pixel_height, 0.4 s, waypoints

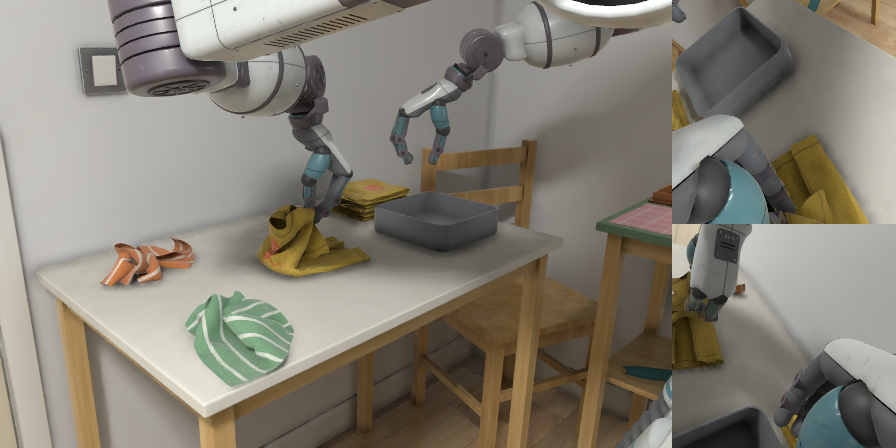R 185 264 1321, 0 100 0, -98 0 20, 32, tips 21 32 153, 30 84 155, 6 84 155. L -45 337 1132, -34 91 -23, -75 -41 -53, 0, tips 14 -55 150, 26 -67 154, 5 -69 154. Camera 439, 0 30 95, 100 0 0

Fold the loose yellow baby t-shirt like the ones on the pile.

R419155175500500500501t500500500i500500500m500500500 L320221079496500506500t512472487i503523489m501512494
